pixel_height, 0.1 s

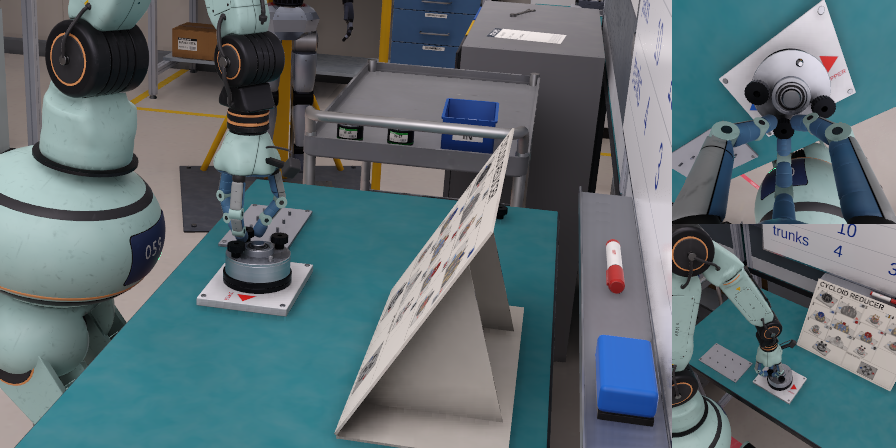R -105 575 1532, 0 100 0, -96 0 -29, 18, tips 0 -17 146, 14 9 146, -15 9 147. Base. Camera 656, 2 34 94, 100 -5 0

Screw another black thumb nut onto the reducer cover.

R245228080500559500486t500507497i491495495m509494495 B500500500
